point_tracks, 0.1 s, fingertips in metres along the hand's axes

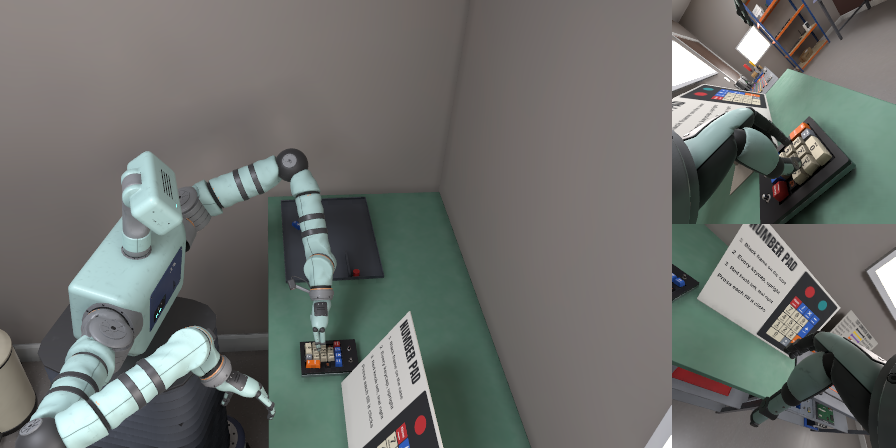R -182 376 1279, -3 77 64, 98 16 -14, 81, tips 13 -10 103, 18 89 104, 3 90 105. L -47 312 1628, -1 88 47, -9 -47 88, 11, tips 12 -23 104, 13 -56 105, 5 -37 62. Camera 1331, 3 -77 -63
0: (243.0, 369.4, 1.203)
1: (223.4, 400.9, 1.287)
2: (270.2, 410.5, 1.272)
3 thumb: (0.013, -0.010, 0.103)
4 index: (0.018, 0.089, 0.104)
5 middle: (0.003, 0.090, 0.105)
10: (317.1, 304.8, 1.571)
11: (316.8, 338.4, 1.642)
12: (317.6, 346.1, 1.614)
13 thumb: (0.012, -0.023, 0.104)
14 index: (0.013, -0.056, 0.105)
15 middle: (0.005, -0.037, 0.062)

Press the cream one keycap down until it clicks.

0: (243.0, 369.2, 1.203)
1: (223.4, 400.7, 1.287)
2: (270.2, 410.3, 1.273)
10: (316.2, 306.2, 1.572)
11: (316.0, 339.8, 1.643)
12: (316.8, 347.5, 1.615)
